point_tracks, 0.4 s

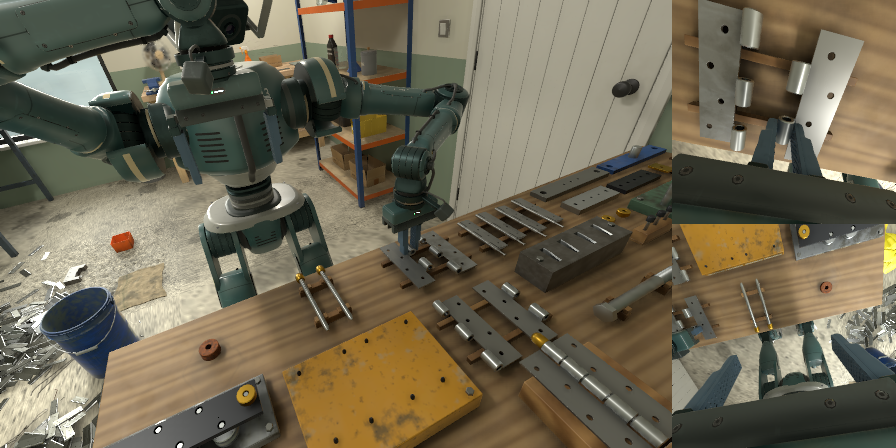R -147 -90 472, 10 82 57, -91 31 -28, 110. L 168 52 728, 11 82 57, -90 32 -29, 18. Base. Camera 509, -10 -82 -57
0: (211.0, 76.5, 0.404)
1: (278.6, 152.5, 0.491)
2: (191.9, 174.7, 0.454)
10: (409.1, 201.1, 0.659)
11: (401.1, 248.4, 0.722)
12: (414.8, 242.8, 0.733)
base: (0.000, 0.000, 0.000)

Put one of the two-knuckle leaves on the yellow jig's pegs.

0: (210.7, 76.3, 0.405)
1: (278.4, 152.3, 0.491)
2: (191.7, 174.5, 0.454)
10: (404.9, 187.5, 0.614)
11: (400.4, 238.0, 0.679)
12: (408.2, 234.9, 0.685)
